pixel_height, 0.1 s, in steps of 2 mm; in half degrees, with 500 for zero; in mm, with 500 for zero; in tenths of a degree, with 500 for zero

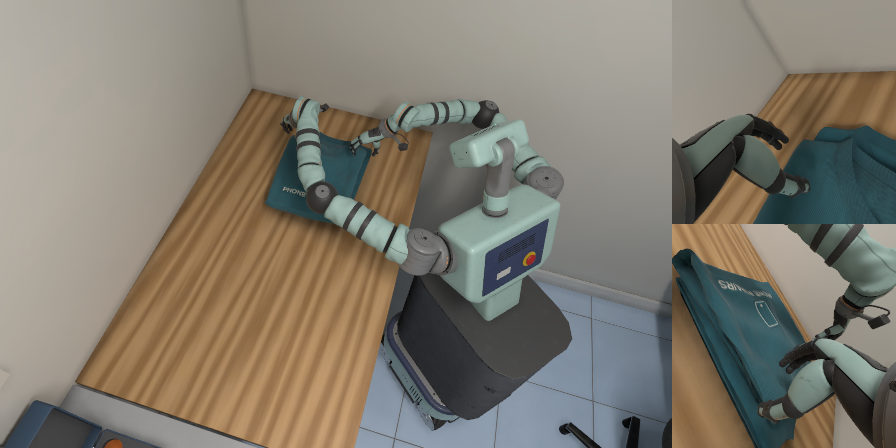R 153 1154 1059, -9 99 7, -100 -9 0, 53, tips 13 7 105, 18 72 105, 4 72 105. L -77 1154 1136, 17 98 7, 76 -9 -64, 53, tips 12 -7 105, 18 -72 106, 3 -72 105. Base. Camera 2061, 4 83 55, 100 -5 0

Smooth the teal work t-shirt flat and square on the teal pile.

R361150451502494504501t500499500i500501500m500500500 L291132451500497497501t500500500i500500500m500500500 B500500500
